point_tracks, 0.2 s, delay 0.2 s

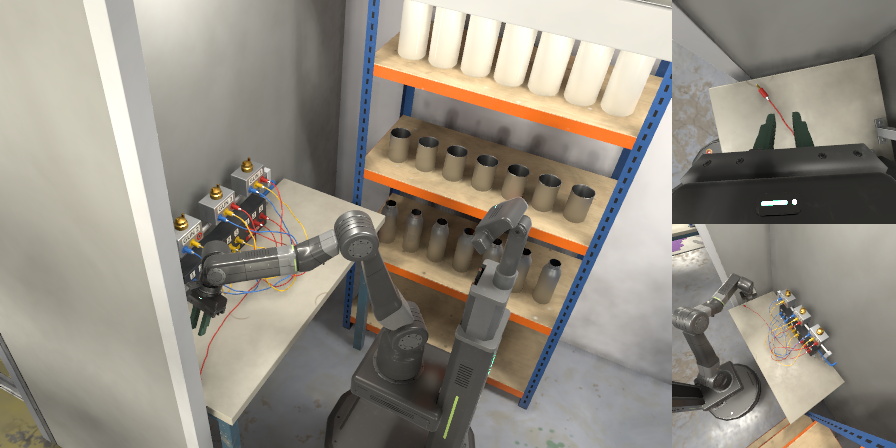R -380 286 1641, -30 88 36, -81 -44 39, 24. Base. Camera 2256, 4 -75 -66
0: (206.6, 290.2, 1.598)
1: (202.5, 330.9, 1.633)
2: (191.1, 322.9, 1.649)
base: (0.000, 0.000, 0.000)

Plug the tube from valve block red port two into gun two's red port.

0: (200.7, 306.0, 1.597)
1: (202.9, 346.9, 1.632)
2: (188.7, 342.1, 1.640)
